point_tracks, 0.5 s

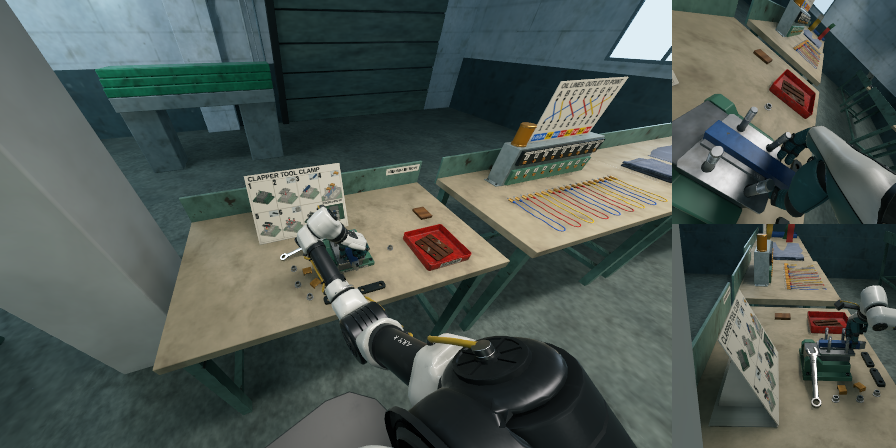R 60 114 811, 0 76 65, 95 -20 23, 38, tips 15 20 124, 24 74 125, 7 74 125, -10 40 63, -22 40 57. Base. Camera 1568, 0 -76 -65
0: (353.2, 229.8, 0.733)
1: (343.8, 256.3, 0.804)
2: (358.9, 252.6, 0.818)
3: (0.015, 0.020, 0.124)
4: (0.024, 0.074, 0.125)
5: (0.007, 0.074, 0.125)
6: (-0.010, 0.040, 0.063)
7: (-0.022, 0.040, 0.057)
base: (0.000, 0.000, 0.000)

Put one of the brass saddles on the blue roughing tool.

0: (353.8, 219.5, 0.704)
1: (343.9, 247.8, 0.775)
2: (359.8, 243.9, 0.789)
3: (0.015, 0.019, 0.124)
6: (-0.010, 0.040, 0.066)
7: (-0.021, 0.039, 0.059)
